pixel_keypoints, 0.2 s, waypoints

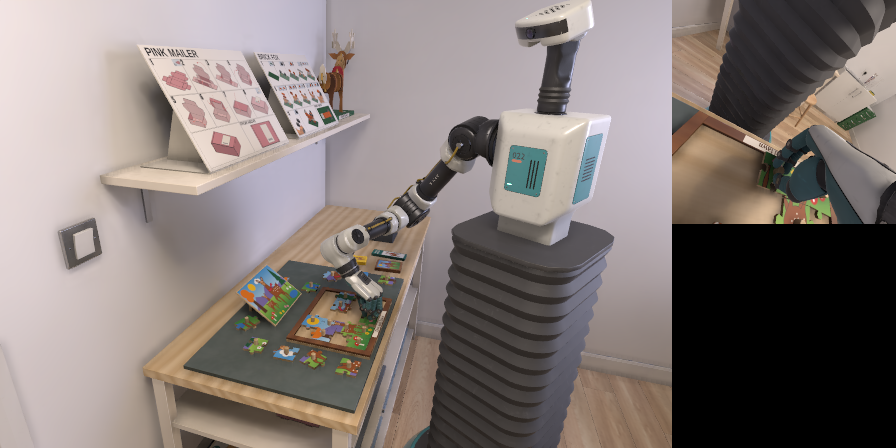R 97 265 1238, -1 94 34, 89 17 -43, 4, tips 15 36 124, 24 55 125, 6 55 125, -10 42 60, -22 40 55. Base. Camera 742, 1 -93 -36

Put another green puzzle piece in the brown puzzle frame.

R533579501529632499534634502t500505498i499496499m500498499r500500500l500500500 B500500500
